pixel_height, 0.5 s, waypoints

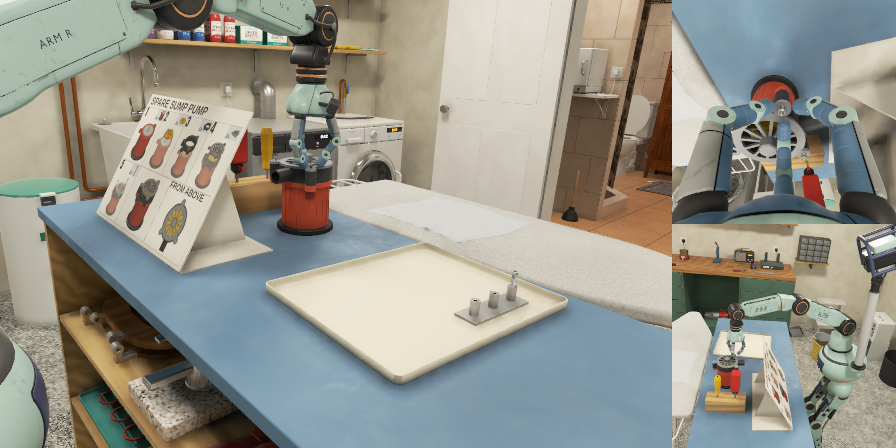R -46 195 1019, 0 100 0, -100 0 1, 25, tips 0 -21 146, 18 10 146, -17 10 146. Base. Camera 358, 1 31 95, 100 -4 0

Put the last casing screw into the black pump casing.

R317147189500503499501t500501500i501500500m499500500 B500500500
